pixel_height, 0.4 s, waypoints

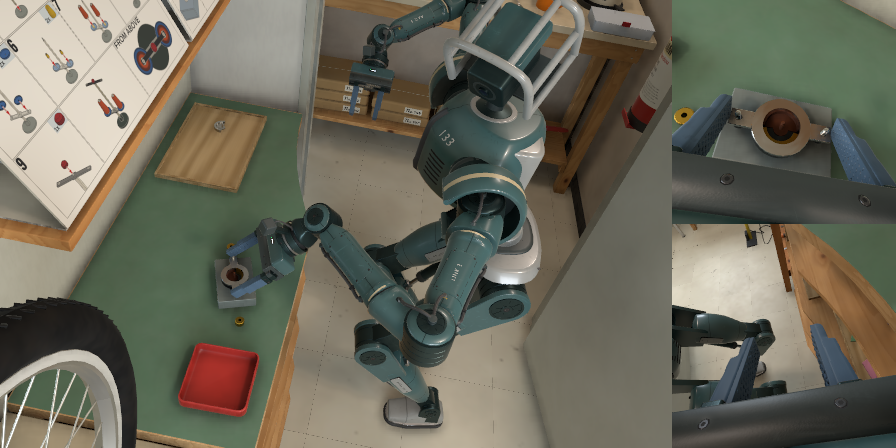R 177 918 1292, -16 57 -80, -98 -1 18, 50. L -92 961 775, -78 60 -16, -20 1 98, 95. Base. Camera 1009, 8 72 69, 99 -11 0

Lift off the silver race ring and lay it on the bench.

R363112091500500500500 L239259069500500500490 B500500500
